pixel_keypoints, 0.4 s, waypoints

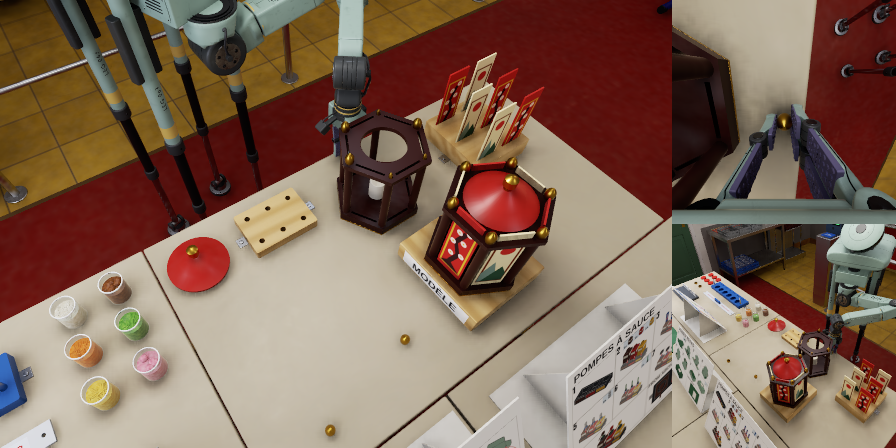R 24 -188 1178, -2 55 84, -59 -68 43, 17. Base. Camera 902, 2 -55 -84

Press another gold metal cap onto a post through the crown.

R510332488510388492506381486
